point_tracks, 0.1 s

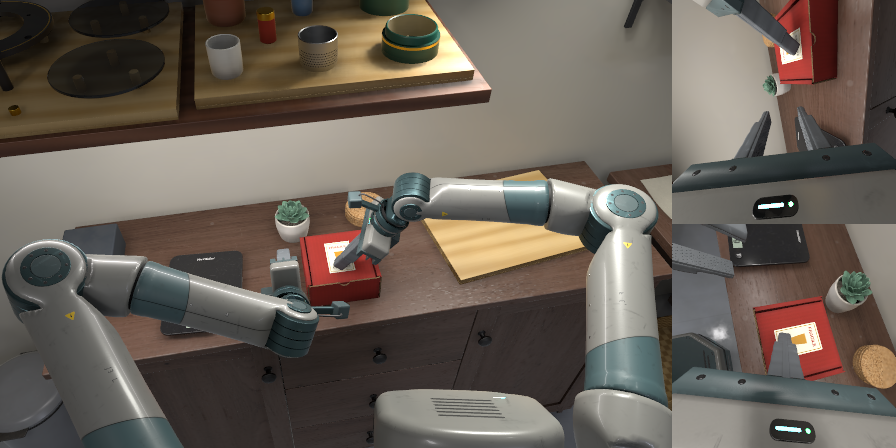R 11 83 1133, -49 51 71, 19 -73 66, 0. L -100 87 1036, -13 -27 96, 9 96 28, 51. Base. Camera 961, -1 -70 -72
0: (370.2, 234.0, 1.049)
1: (339.3, 265.1, 1.127)
2: (341.0, 257.9, 1.140)
10: (286.5, 291.3, 0.921)
11: (286.1, 284.0, 1.045)
12: (282.0, 250.5, 1.026)
base: (0.000, 0.000, 0.000)

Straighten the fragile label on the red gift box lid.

0: (371.3, 229.5, 1.038)
1: (339.6, 263.1, 1.113)
2: (342.2, 252.2, 1.133)
10: (286.6, 291.2, 0.921)
11: (286.0, 283.9, 1.046)
12: (282.0, 250.4, 1.026)
